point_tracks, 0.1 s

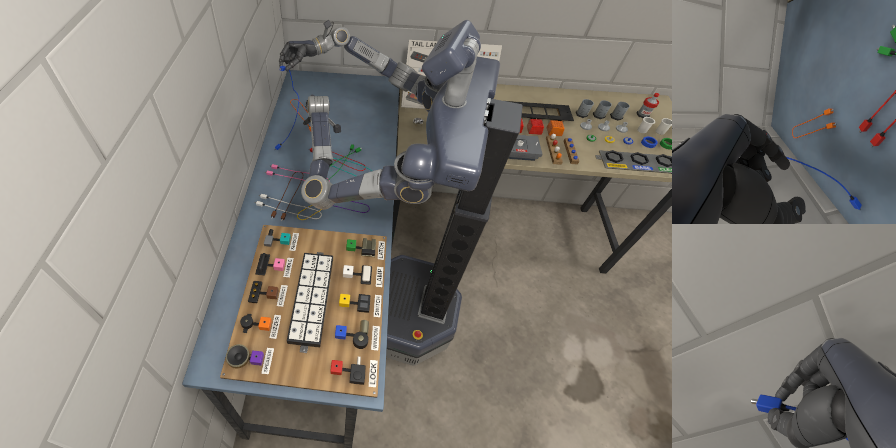R -184 -573 1540, -47 86 -17, -88 -46 10, 1, tips 15 37 124, 16 60 125, 7 45 63, -10 43 56, -22 42 51. L -104 -405 1637, -54 25 81, -48 69 -54, 18, tips 15 -23 124, 16 -70 125, 6 -43 74, -10 -40 66, -21 -39 60. Base. Camera 1289, 0 -61 -79
0: (300.4, 39.0, 1.561)
1: (286.8, 66.2, 1.539)
2: (281.8, 63.8, 1.541)
3: (0.015, 0.037, 0.124)
4: (0.016, 0.060, 0.125)
5: (0.007, 0.045, 0.063)
6: (-0.010, 0.043, 0.056)
7: (-0.022, 0.042, 0.051)
10: (324.1, 102.9, 1.540)
11: (305.5, 120.7, 1.626)
12: (310.6, 115.1, 1.647)
13: (0.015, -0.023, 0.124)
14: (0.016, -0.070, 0.125)
15: (0.006, -0.043, 0.074)
16: (-0.010, -0.040, 0.066)
17: (-0.021, -0.039, 0.060)
base: (0.000, 0.000, 0.000)

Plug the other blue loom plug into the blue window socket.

0: (299.0, 25.2, 1.513)
1: (286.6, 52.6, 1.484)
2: (281.4, 50.1, 1.484)
3: (0.017, 0.055, 0.117)
4: (0.018, 0.043, 0.119)
10: (323.9, 96.6, 1.566)
11: (305.1, 114.9, 1.650)
12: (309.8, 109.3, 1.671)
15: (0.006, -0.043, 0.075)
16: (-0.010, -0.041, 0.066)
17: (-0.021, -0.040, 0.060)
